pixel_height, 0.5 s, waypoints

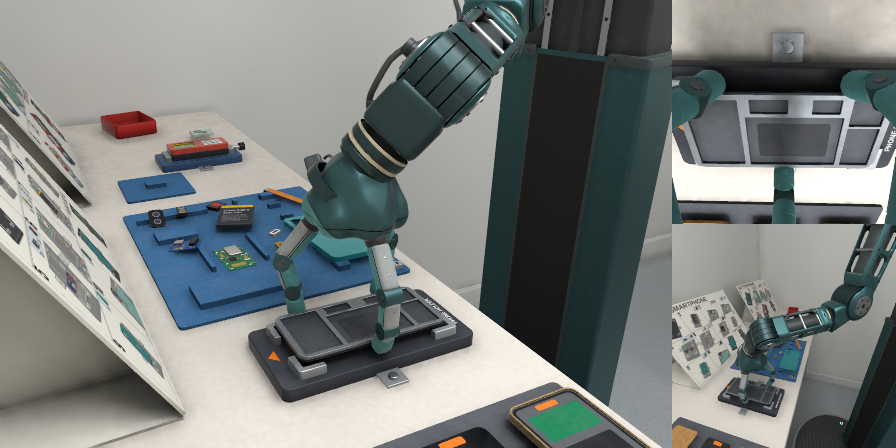R 16 333 554, -2 100 1, 100 3 -6, 96, tips 0 -55 153, 47 27 153, -51 30 153. Base. Camera 369, 0 40 92, 100 0 0

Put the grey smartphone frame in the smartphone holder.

R353309033499501499485t500504500i496498500m509495500 B500500500
